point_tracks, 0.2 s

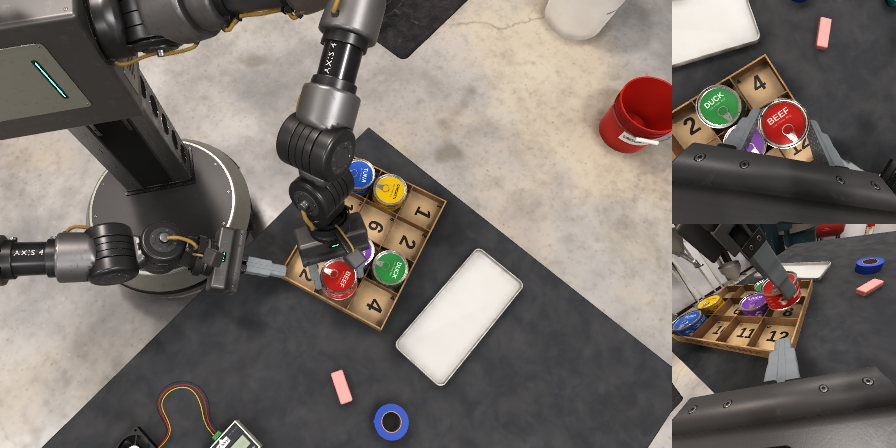R -105 86 914, 91 22 35, -9 94 -33, 0. L 4 89 872, 12 68 73, -96 26 -9, 65. Camera 926, 0 -33 -94
0: (212.2, 257.4, 0.872)
1: (278.4, 264.7, 0.917)
2: (276.9, 275.3, 0.911)
10: (328.6, 228.0, 0.785)
11: (313.8, 280.8, 0.869)
12: (360.6, 267.6, 0.876)

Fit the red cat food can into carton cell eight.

0: (212.2, 257.8, 0.873)
1: (278.2, 265.2, 0.919)
2: (276.8, 275.8, 0.912)
10: (328.9, 230.1, 0.795)
11: (319.7, 280.6, 0.879)
12: (355.1, 270.6, 0.885)
